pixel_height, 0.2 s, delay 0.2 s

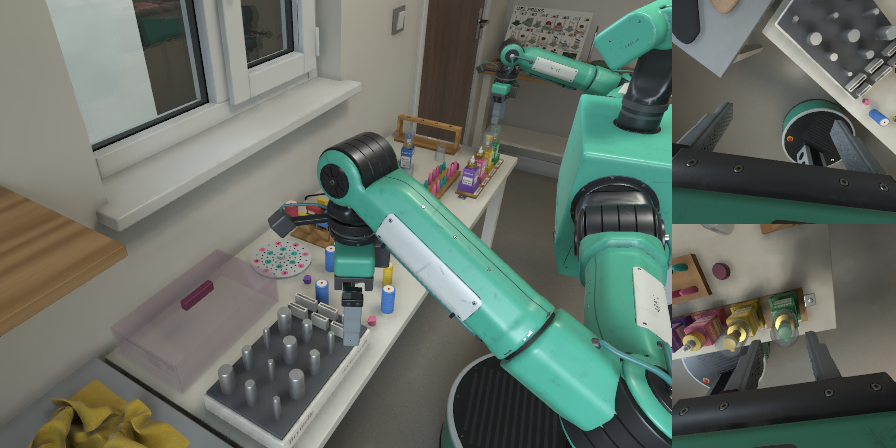R 534 614 1522, -1 100 -2, 57 2 82, 47. L 21 468 490, -2 100 -1, 3 1 100, 110. Base. Camera 783, 0 56 83, 100 0 0

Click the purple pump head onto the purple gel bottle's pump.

R497115175500500500500 L351303315 B500500500
